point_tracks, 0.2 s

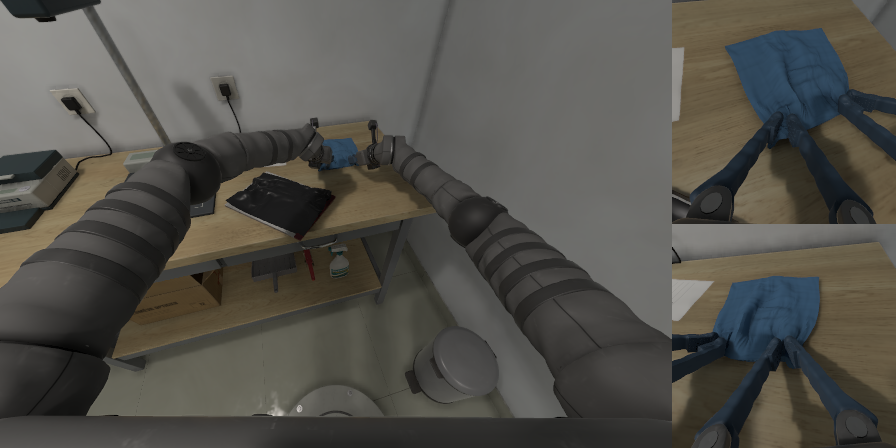R 67 -252 897, -39 -16 91, 88 -35 32, 3. L -44 -229 877, 15 -3 99, 98 17 -14, 4. Camera 525, 0 -67 -74
0: (368.4, 154.8, 0.788)
1: (349.8, 159.0, 0.893)
2: (354.8, 157.5, 0.900)
10: (316.2, 154.3, 0.759)
11: (326.5, 163.1, 0.876)
12: (320.4, 162.3, 0.879)

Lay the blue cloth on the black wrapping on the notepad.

0: (370.0, 141.1, 0.751)
1: (350.6, 147.2, 0.856)
2: (355.5, 145.8, 0.863)
10: (314.9, 140.1, 0.721)
11: (326.1, 151.3, 0.838)
12: (319.3, 150.4, 0.842)
